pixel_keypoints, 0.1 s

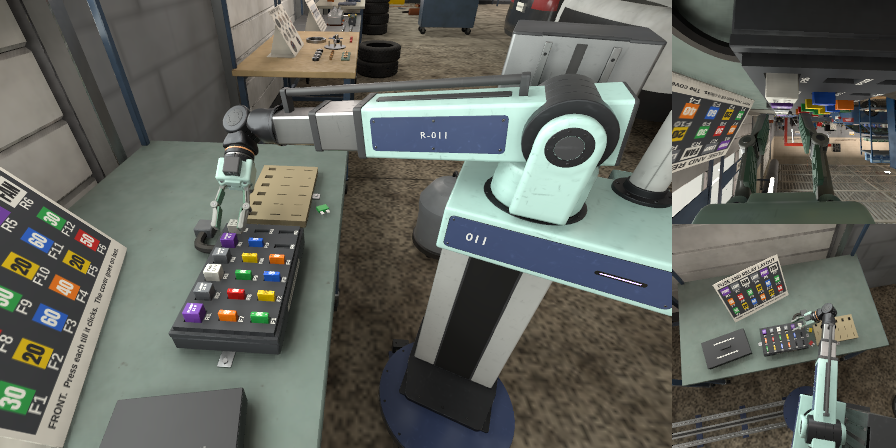R -218 -3 699, -5 95 -31, 100 6 2, 39. Base. Camera 537, 0 -79 -62

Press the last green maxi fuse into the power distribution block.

R410397496390474492418480525 B500500500
